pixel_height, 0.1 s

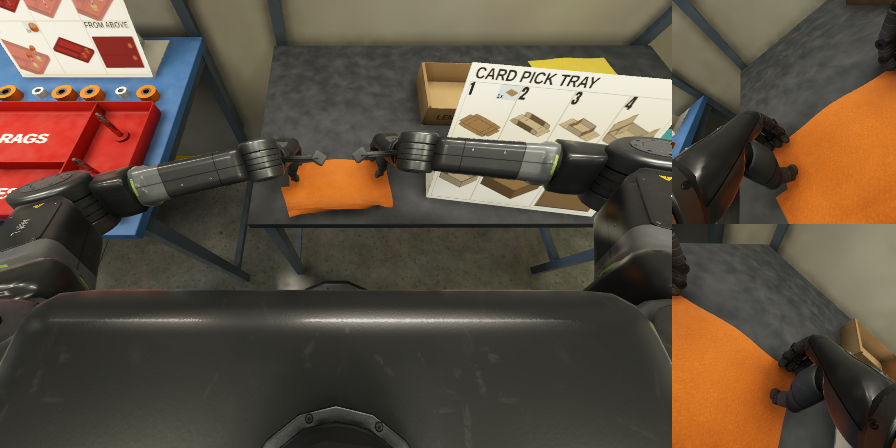R 110 553 407, -7 100 4, -10 -5 99, 36, tips 15 21 125, 21 72 126, 4 73 126, -12 73 121, -27 75 110. L -106 553 394, 7 100 5, 0 5 -100, 36, tips 14 -21 124, 21 -72 126, 4 -72 125, -13 -73 122, -28 -75 109. Base. Head 0 66. Camera 573, 0 92 39, 100 0 0

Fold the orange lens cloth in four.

R375165020500500500501t500500500i500500500m500500500r500500500l500500500 L296169019500500500501t500500500i500500500r500500500l500500500 B500500500
